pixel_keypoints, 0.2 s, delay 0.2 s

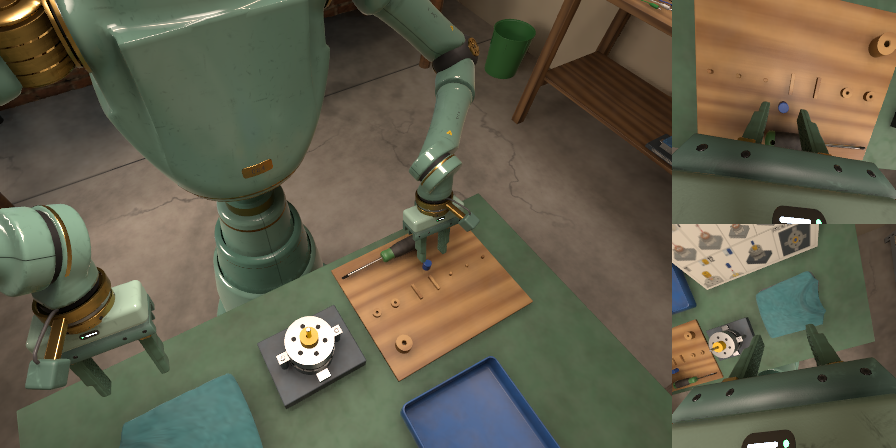R -250 183 512, 12 77 62, -92 32 -23, 59. L 201 57 873, 12 75 65, -91 35 -23, 40. Base. Camera 820, 0 -57 -82

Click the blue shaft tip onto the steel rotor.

R250626500 L594480513
